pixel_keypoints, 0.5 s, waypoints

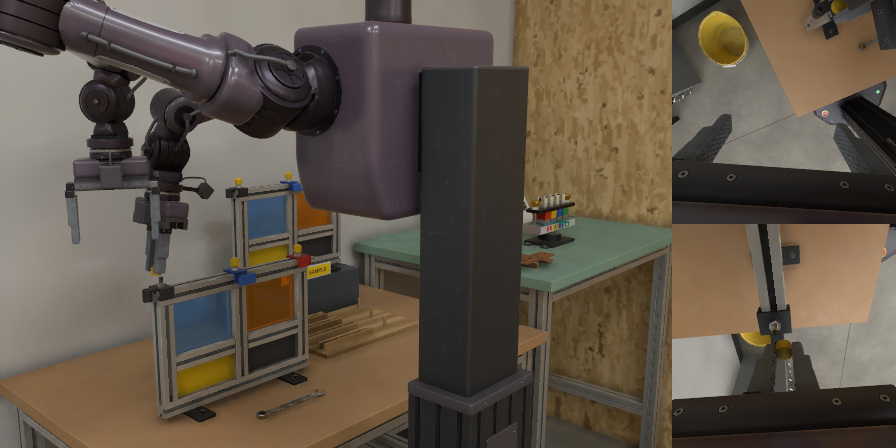R -328 76 1314, -11 99 6, 71 12 -70, 16. L -351 15 1154, 1 98 18, 97 -5 25, 110. Base. Camera 1344, -1 -98 -19

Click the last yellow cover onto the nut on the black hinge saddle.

R329463506320558501325561510 L276401500322509500238516500 B500500500
